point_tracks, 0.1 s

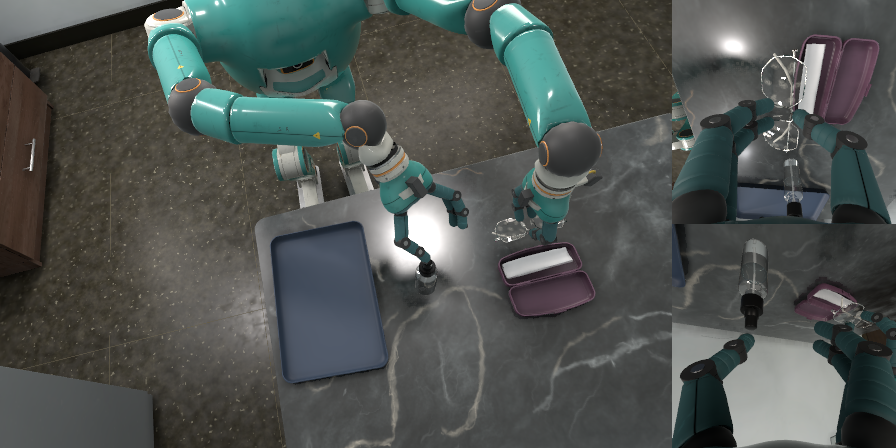R 174 22 776, 58 71 40, 71 -68 19, 66, tips 0 -42 146, 12 41 146, -12 41 146. L 344 -2 821, 16 41 90, 23 87 -44, 20, tips 0 18 145, 12 -19 146, -12 -18 146. Camera 893, -15 -41 -90
0: (401.5, 182.5, 0.728)
1: (421.7, 254.0, 0.768)
2: (455.8, 218.6, 0.784)
3: (0.000, -0.042, 0.146)
4: (0.012, 0.041, 0.146)
5: (-0.012, 0.041, 0.146)
10: (547.0, 189.9, 0.713)
11: (534.6, 232.0, 0.812)
12: (525.4, 212.3, 0.829)
13: (0.000, 0.018, 0.145)
14: (0.012, -0.019, 0.146)
15: (-0.012, -0.018, 0.146)

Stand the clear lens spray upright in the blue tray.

0: (390.6, 193.5, 0.722)
1: (411.7, 265.0, 0.762)
2: (446.4, 228.9, 0.778)
3: (0.000, -0.042, 0.145)
10: (546.8, 189.9, 0.713)
11: (532.7, 228.2, 0.815)
12: (527.0, 215.9, 0.826)
13: (0.000, 0.012, 0.142)
14: (0.012, -0.013, 0.144)
15: (-0.012, -0.013, 0.144)
